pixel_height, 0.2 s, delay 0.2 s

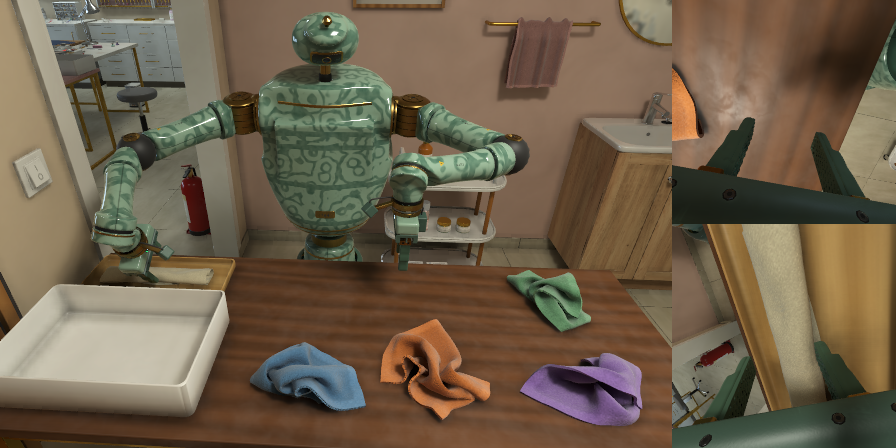R -441 635 868, 3 84 54, -5 55 -84, 62. L 153 586 834, 0 100 0, 7 0 100, 60. Base. Camera 686, 0 51 86, 100 0 0

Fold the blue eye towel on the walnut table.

R150257080478500501512 L401255100500500500500 B500500500
